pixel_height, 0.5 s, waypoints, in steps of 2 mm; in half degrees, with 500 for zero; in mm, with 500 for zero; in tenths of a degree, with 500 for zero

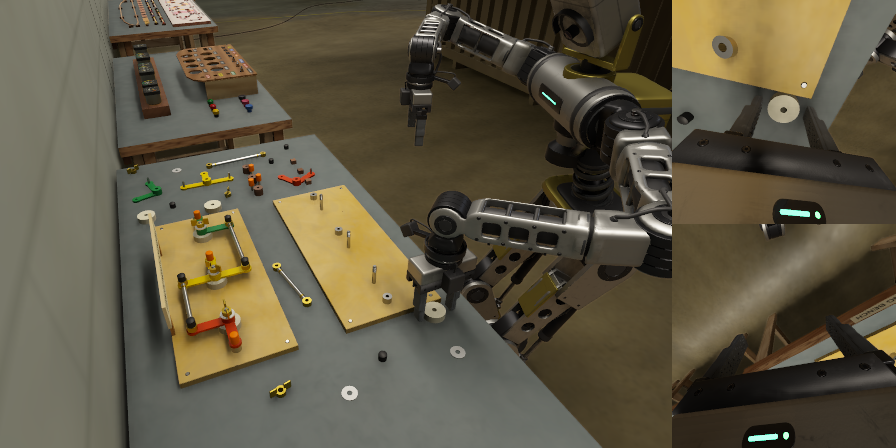R 203 497 1124, 0 100 0, 2 0 -100, 110. L 177 617 602, 0 100 0, 92 0 39, 58. Base. Camera 1496, -1 58 82, 100 1 0

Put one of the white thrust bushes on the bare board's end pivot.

L434308438500500500472
